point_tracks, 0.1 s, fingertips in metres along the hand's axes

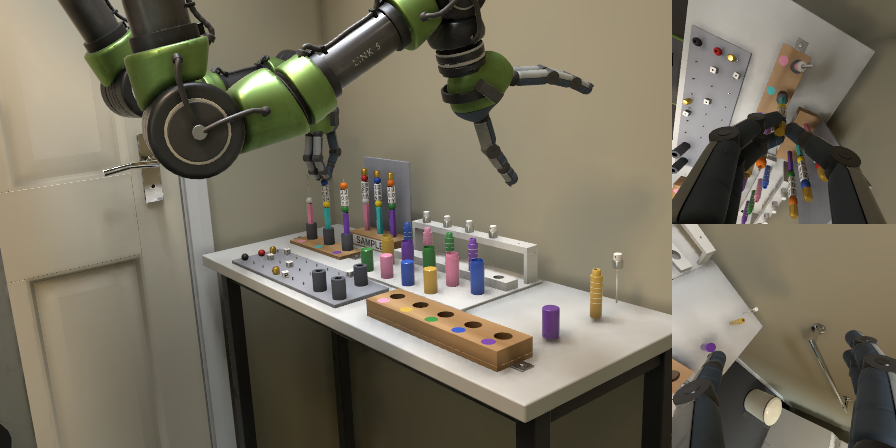R 274 -124 924, 81 45 38, 55 -80 -24, 126, tips 0 -75 146, 12 74 147, -12 74 147. L -23 -112 1513, 7 97 24, 58 -23 78, 1, tips 0 9 145, 12 -11 147, -12 -6 146. Base. Camera 416, -7 -97 -24
0: (474.7, 82.0, 0.879)
1: (507.6, 174.1, 0.942)
2: (576.3, 82.7, 0.906)
3 thumb: (0.000, -0.075, 0.146)
4 index: (0.012, 0.074, 0.147)
5 middle: (-0.012, 0.074, 0.147)
10: (320.2, 116.0, 1.485)
11: (327.1, 170.6, 1.521)
12: (321.5, 172.3, 1.505)
13 thumb: (0.000, 0.009, 0.145)
14 index: (0.012, -0.011, 0.147)
15 middle: (-0.012, -0.006, 0.146)
base: (0.000, 0.000, 0.000)

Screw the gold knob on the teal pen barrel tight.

0: (474.5, 82.0, 0.879)
1: (507.4, 174.0, 0.942)
2: (576.1, 82.6, 0.906)
10: (319.3, 116.0, 1.485)
11: (325.3, 170.6, 1.522)
12: (321.4, 172.2, 1.505)
13 thumb: (0.000, 0.009, 0.144)
14 index: (0.012, -0.010, 0.147)
15 middle: (-0.012, -0.006, 0.145)
